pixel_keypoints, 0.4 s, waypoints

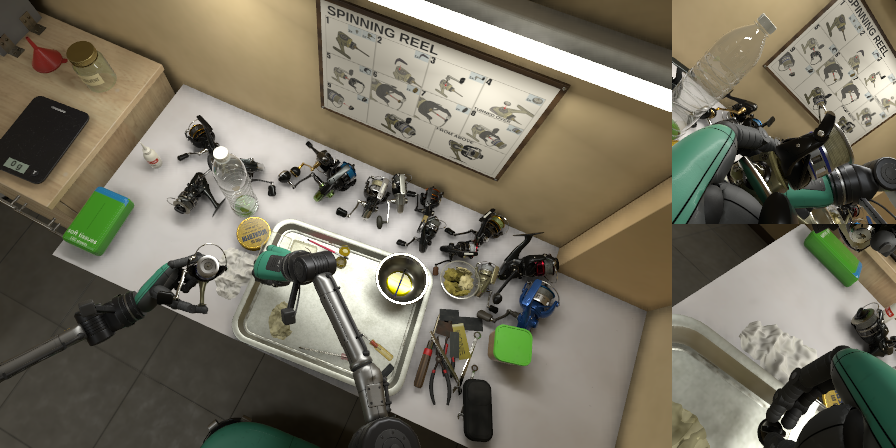R -141 130 1004, 1 35 94, -95 -29 12, 8, tips 15 36 123, 23 57 124, 6 60 125, -10 43 56, -22 41 51. L -254 123 860, 99 16 0, -15 92 -35, 75, tips 16 -1 125, 23 -94 125, 6 -88 125, -10 -43 55, -22 -42 51. Base. Camera 1039, 0 -36 -93

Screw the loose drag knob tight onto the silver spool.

R435563470446585475437582473t501507498i499498499m500496498r500500500l500500500 L312576499366621503376562496t503461496i498528499m500508500r500500501l500500500
